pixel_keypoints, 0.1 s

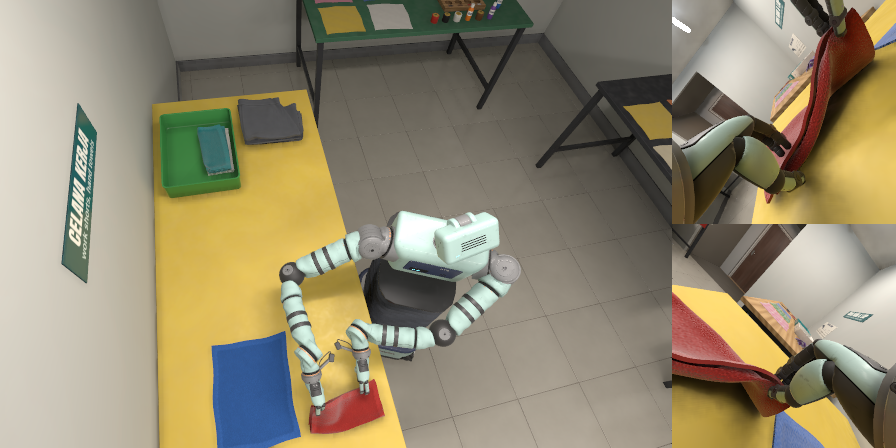R -55 606 1314, -1 75 66, 23 64 -73, 3, tips 13 29 105, 18 44 106, 3 45 105. L 89 577 1420, 0 79 61, -23 -59 77, 33, tips 13 -16 104, 18 -62 105, 3 -62 106. Base. Camera 1532, 9 -49 -87

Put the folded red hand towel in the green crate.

R482745500482768497483774502t501517494i499490496m501495498 L525710500522727503526751497t500501500i500499500m500498499 B500500500
